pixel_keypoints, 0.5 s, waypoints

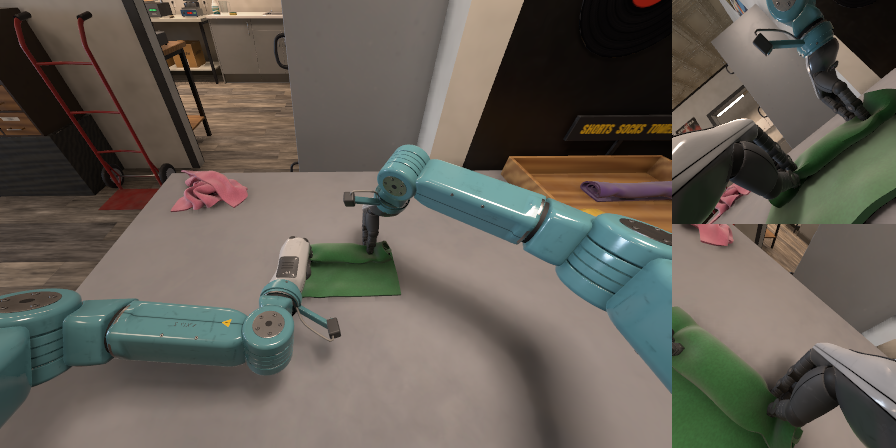R 74 46 600, -8 90 43, -4 -44 90, 4, tips 14 30 125, 21 48 125, 3 49 125. L -63 69 558, 8 9 99, 3 100 -9, 0, tips 16 -35 125, 21 -49 125, 5 -48 126. Base. Head 0 43. Camera 1284, 0 -73 -68

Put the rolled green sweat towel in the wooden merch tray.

R539456504532532509531527499t505539484i498479489m502488494 L456550501470562499470531503t499507500i500483499m500481499 B500500500
